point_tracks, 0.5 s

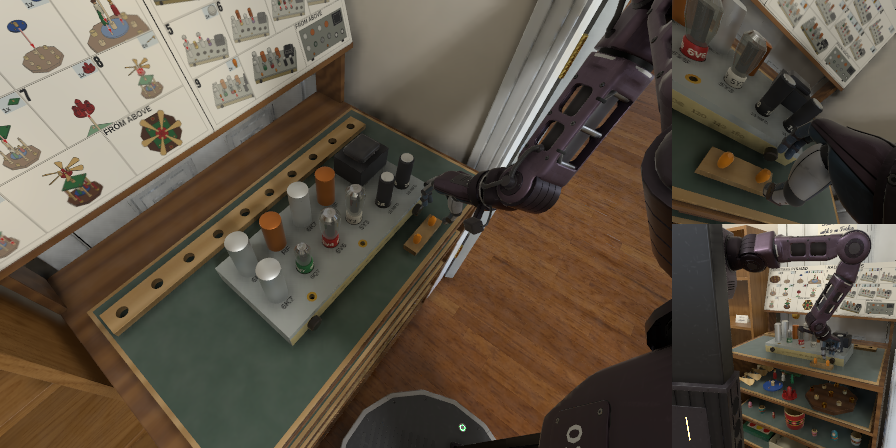R 198 -28 672, -5 50 87, -57 -73 38, 39, tips 13 13 104, 20 65 105, 5 66 105, -8 34 55, -18 33 50. Base. Camera 614, -1 -56 -83
0: (458.0, 170.1, 0.568)
1: (446.5, 219.6, 0.660)
2: (425.9, 198.0, 0.683)
3: (0.013, 0.013, 0.104)
4: (0.020, 0.065, 0.105)
5: (0.005, 0.066, 0.105)
6: (-0.008, 0.034, 0.055)
7: (-0.018, 0.033, 0.050)
base: (0.000, 0.000, 0.000)

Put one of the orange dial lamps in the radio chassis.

0: (452.4, 180.7, 0.591)
1: (442.0, 227.0, 0.684)
2: (422.2, 205.8, 0.707)
5: (0.005, 0.066, 0.106)
